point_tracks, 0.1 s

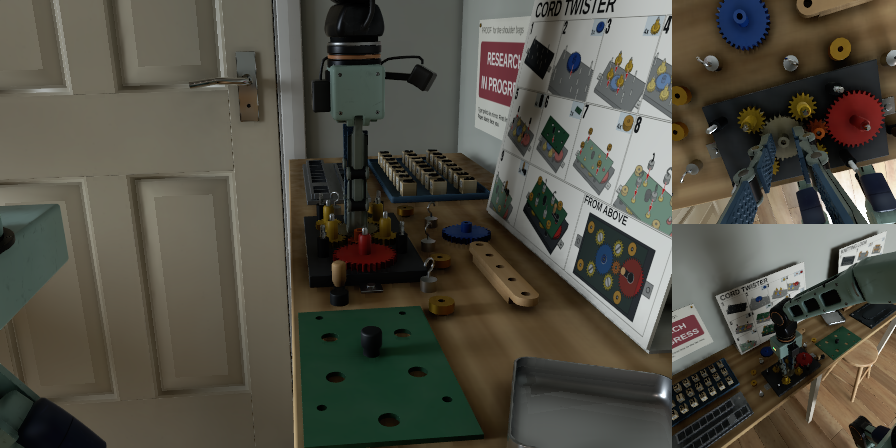R 25 -16 763, 2 95 31, 8 31 -95, 26. Base. Camera 261, -2 -95 -30
0: (353.8, 115.7, 0.726)
1: (352.7, 205.5, 0.785)
2: (356.6, 215.9, 0.742)
base: (0.000, 0.000, 0.000)

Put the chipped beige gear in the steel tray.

0: (353.7, 115.7, 0.726)
1: (353.7, 208.4, 0.773)
2: (355.4, 212.9, 0.754)
